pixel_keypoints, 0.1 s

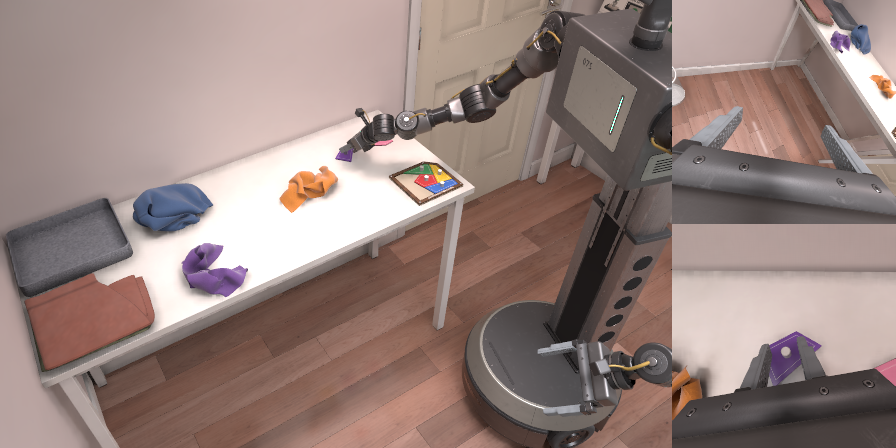R 39 -280 2072, -58 20 79, 60 -56 57, 36. L 424 314 1146, -73 30 61, 10 -83 54, 110. Base. Camera 1255, -3 -73 -68

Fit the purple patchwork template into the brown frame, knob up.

R529371505504393505513382505 L770719500 B500500500
